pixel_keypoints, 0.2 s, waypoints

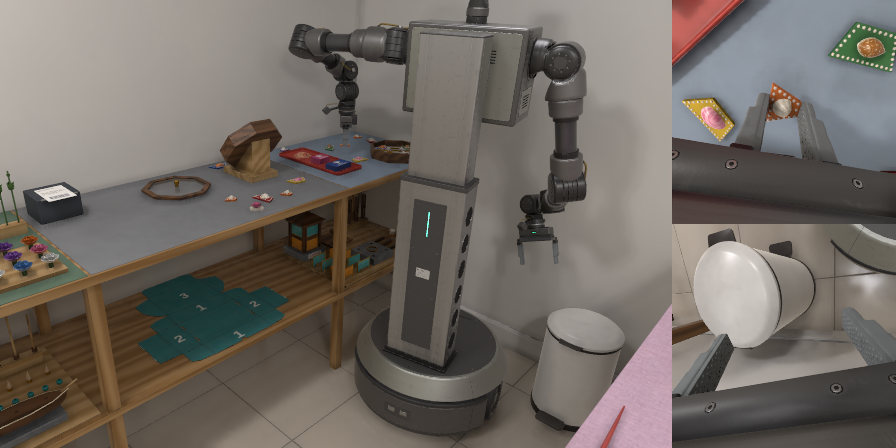R 737 134 1954, 9 100 -1, -77 8 64, 110. L 39 -341 2233, -3 91 41, 2 -41 91, 30. Base. Camera 1423, 3 -91 -40

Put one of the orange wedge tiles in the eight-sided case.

R697505500 L517330496515371493516375498 B500500500
